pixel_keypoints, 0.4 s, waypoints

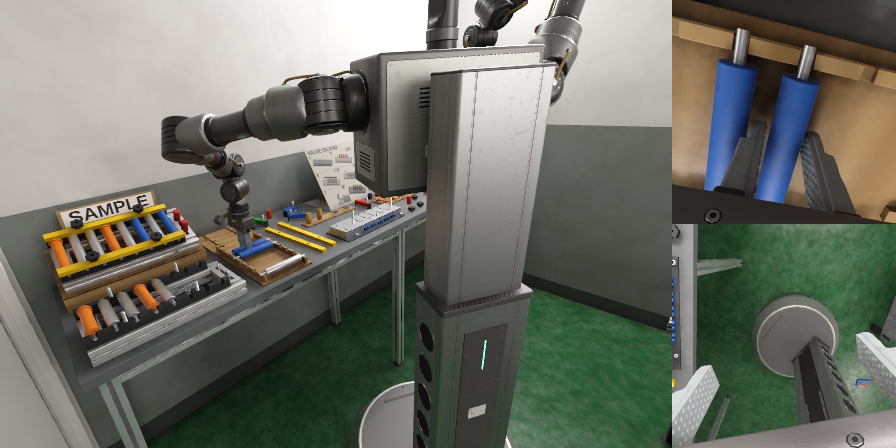R 436 -354 1063, 7 92 38, 92 9 -39, 110. L -315 80 1174, 7 92 38, -69 -23 69, 29. Base. Camera 525, -7 -92 -38

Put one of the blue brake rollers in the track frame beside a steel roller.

R639270500 L404485499407531495412535504 B500500500
